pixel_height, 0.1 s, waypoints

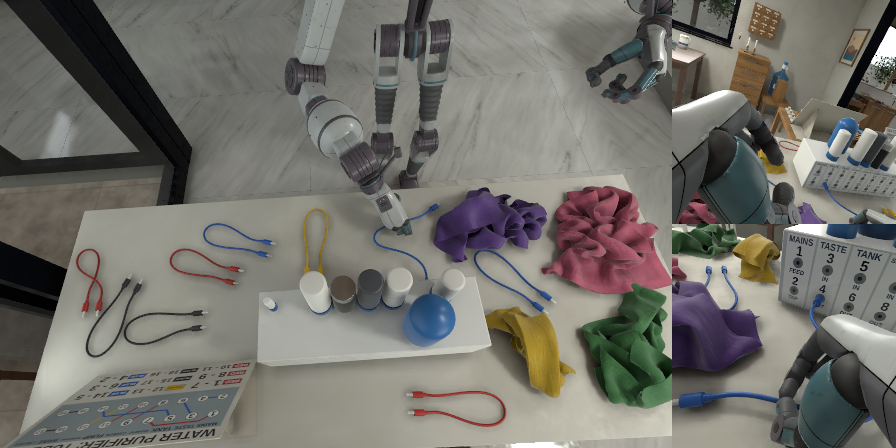R 158 956 456, 41 91 10, 23 1 -97, 0, tips 25 47 134, 28 65 136, 9 55 83. L 553 613 605, -78 56 -28, -21 18 96, 12, tips 24 -36 133, 26 -81 135, 9 -55 93. Base. Camera 970, -5 90 43, 100 5 0

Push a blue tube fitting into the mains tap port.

R393224009500481499500t503521487i505480485m500500496 L596091357500500500501t499500500i500500500m500500500 B500499500
